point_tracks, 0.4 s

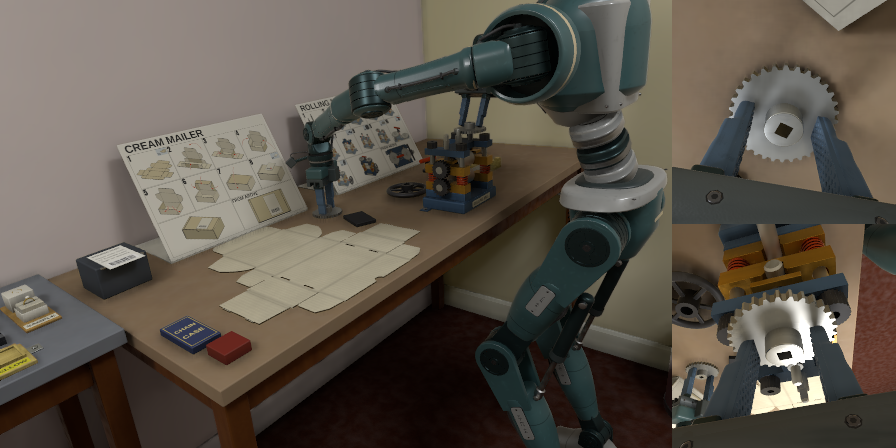R 364 -276 1418, -20 98 4, 72 17 -67, 41. L -26 -48 1462, 11 94 34, 38 -35 85, 46. Base. Camera 471, -10 -93 -34
0: (479.2, 77.0, 1.414)
1: (460.0, 120.5, 1.439)
2: (480.1, 121.5, 1.398)
10: (320.5, 163.7, 1.422)
11: (330.2, 201.9, 1.490)
12: (320.7, 209.6, 1.434)
base: (0.000, 0.000, 0.000)

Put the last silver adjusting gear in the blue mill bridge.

10: (320.4, 163.7, 1.421)
11: (326.9, 204.5, 1.470)
12: (324.1, 206.8, 1.453)
